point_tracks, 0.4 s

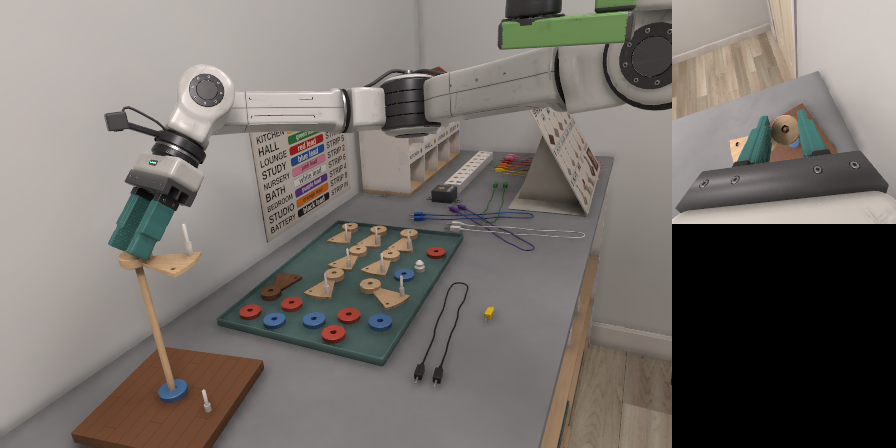R -267 27 642, -38 90 -20, -76 -18 62, 38. Base. Camera 509, -10 -92 -38
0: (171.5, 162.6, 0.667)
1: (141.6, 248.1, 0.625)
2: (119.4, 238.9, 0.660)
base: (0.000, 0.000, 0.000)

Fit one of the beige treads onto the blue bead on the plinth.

0: (183.3, 214.0, 0.696)
1: (153.9, 298.2, 0.656)
2: (135.0, 288.3, 0.687)
